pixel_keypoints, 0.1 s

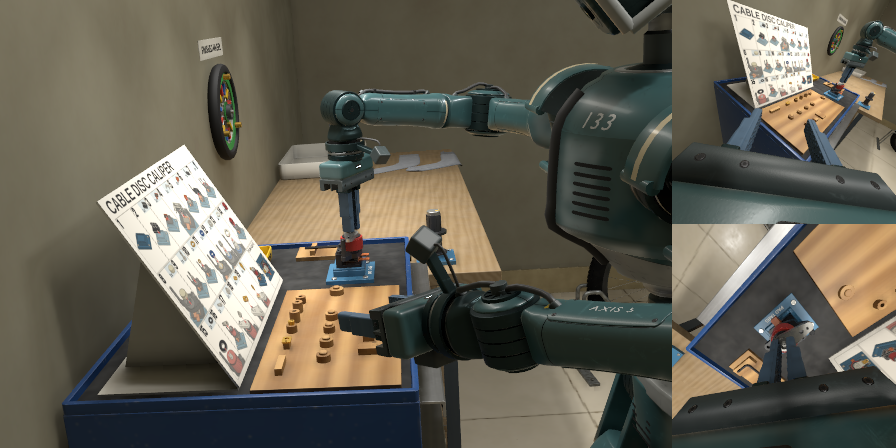R 27 0 1413, 8 96 26, -53 26 -81, 9. L 42 98 863, -54 3 84, 82 -21 53, 60. Base. Camera 466, -8 -96 -26

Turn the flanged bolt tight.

R509402500518497495509501505 L608643500 B500500500
